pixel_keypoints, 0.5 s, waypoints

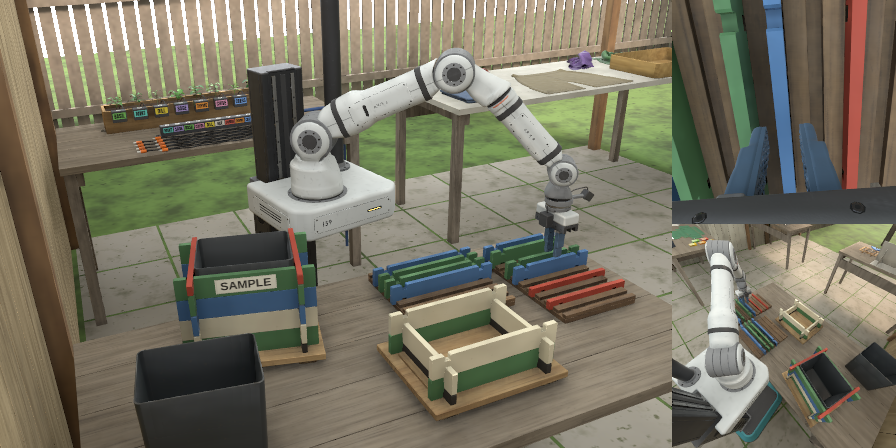R 578 68 1712, 3 91 41, 39 37 -84, 23. Base. Camera 880, -3 -91 -41

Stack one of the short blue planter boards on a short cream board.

R717494509708550509719560509 B500500500
